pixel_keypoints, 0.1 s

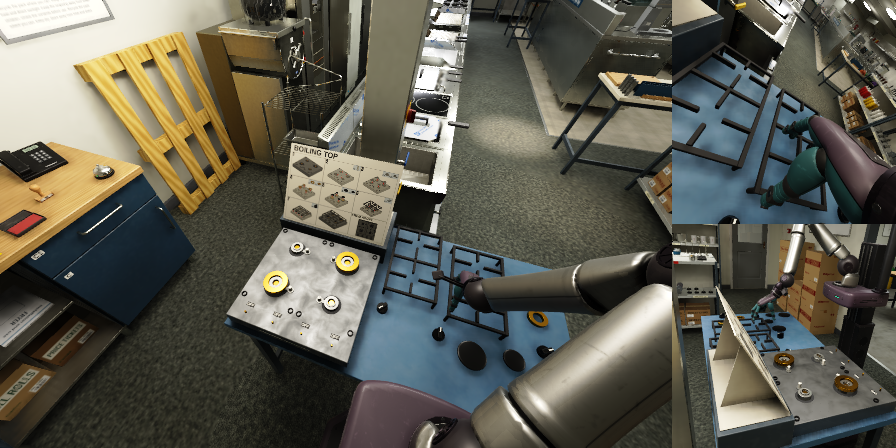R 384 223 824, 0 66 75, 50 -65 57, 95, tips 15 -8 124, 24 102 126, 6 102 126, -10 40 66, -21 39 60. Base. Camera 886, 0 -66 -75

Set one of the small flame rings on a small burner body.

R657577493t500500500i500500500m500500500r500500500l500500500 B500500500
